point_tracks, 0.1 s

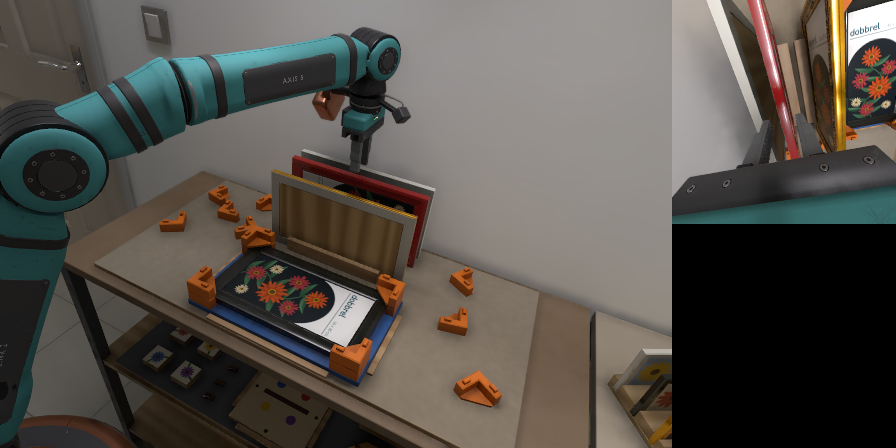R 50 -133 916, -8 81 58, -46 49 -75, 33. Camera 645, 8 -82 -57
0: (364.8, 107.8, 0.847)
1: (363.3, 157.1, 0.936)
2: (353.1, 166.3, 0.897)

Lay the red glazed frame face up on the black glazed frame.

0: (364.4, 112.0, 0.852)
1: (362.9, 160.7, 0.941)
2: (352.8, 170.0, 0.901)
